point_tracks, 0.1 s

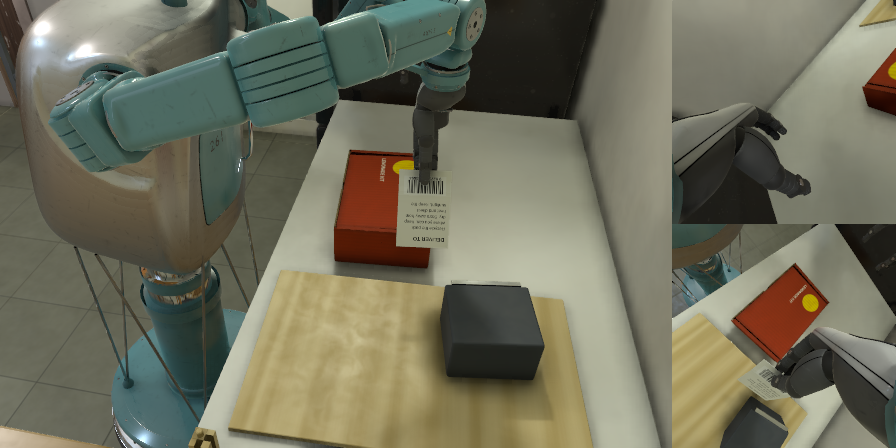R 130 -71 840, -5 100 4, 9 -3 100, 0, tips 15 40 124, 21 50 125, 4 51 125. L 192 -305 1219, 0 78 63, -94 -20 26, 77, tips 15 -1 125, 21 -93 126, 4 -93 125. Base. Camera 675, -1 -78 -63
0: (428.3, 92.4, 0.835)
1: (423.8, 174.4, 0.830)
2: (422.9, 175.1, 0.849)
3: (0.015, 0.040, 0.124)
4: (0.021, 0.050, 0.125)
5: (0.004, 0.051, 0.125)
10: (430.7, 23.8, 1.144)
11: (402.8, 76.8, 1.231)
12: (447.7, 83.1, 1.207)
13: (0.015, -0.001, 0.125)
14: (0.021, -0.093, 0.126)
15: (0.004, -0.093, 0.125)
base: (0.000, 0.000, 0.000)

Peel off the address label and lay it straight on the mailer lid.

0: (408.3, 81.3, 0.877)
1: (403.5, 158.5, 0.865)
2: (403.1, 160.2, 0.885)
3: (0.017, 0.054, 0.118)
4: (0.020, 0.040, 0.121)
5: (0.004, 0.047, 0.123)
10: (430.8, 23.8, 1.144)
11: (402.9, 76.9, 1.232)
12: (447.8, 83.1, 1.207)
14: (0.021, -0.092, 0.126)
15: (0.004, -0.092, 0.125)
